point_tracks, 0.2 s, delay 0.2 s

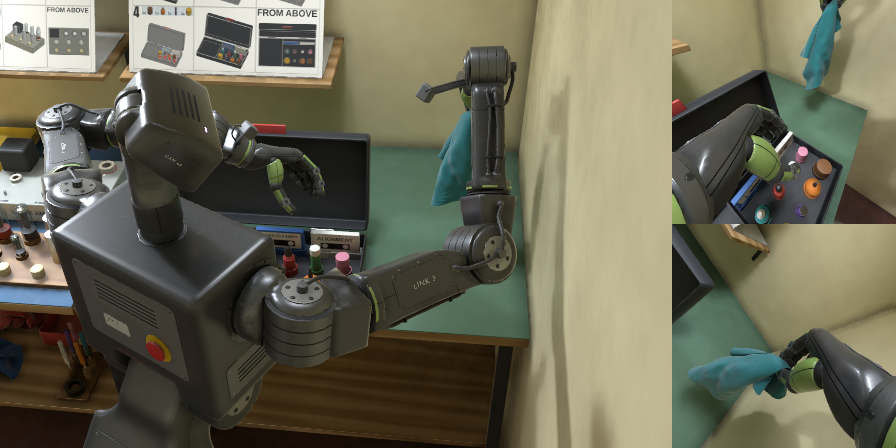R 259 -197 1493, 28 61 74, -16 -73 67, 0, tips 17 46 122, 22 58 125, 5 55 125, -13 52 122, -27 53 109. L -61 -49 1558, 46 87 19, -69 49 -53, 56, tips 15 -12 124, 21 -83 125, 4 -82 125, -13 -83 122, -27 -85 109. Base. Camera 1953, -4 -77 -63
0: (466.1, 65.9, 1.404)
1: (478.3, 119.0, 1.486)
2: (475.2, 112.0, 1.500)
3: (0.017, 0.046, 0.122)
4: (0.022, 0.058, 0.125)
5: (0.005, 0.055, 0.125)
6: (-0.013, 0.052, 0.122)
7: (-0.027, 0.053, 0.109)
10: (273.3, 142.0, 1.535)
11: (289.0, 207.0, 1.538)
12: (317.3, 188.3, 1.578)
13: (0.015, -0.012, 0.124)
14: (0.021, -0.083, 0.125)
15: (0.004, -0.082, 0.125)
16: (-0.013, -0.083, 0.122)
17: (-0.027, -0.085, 0.109)
base: (0.000, 0.000, 0.000)

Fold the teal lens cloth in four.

0: (471.0, 68.2, 1.386)
1: (477.5, 123.3, 1.469)
2: (475.6, 115.9, 1.482)
3: (0.017, 0.058, 0.116)
4: (0.020, 0.047, 0.121)
5: (0.004, 0.052, 0.123)
6: (-0.013, 0.053, 0.122)
10: (288.1, 147.6, 1.535)
11: (315.5, 208.4, 1.529)
12: (337.9, 187.2, 1.576)
13: (0.015, -0.011, 0.124)
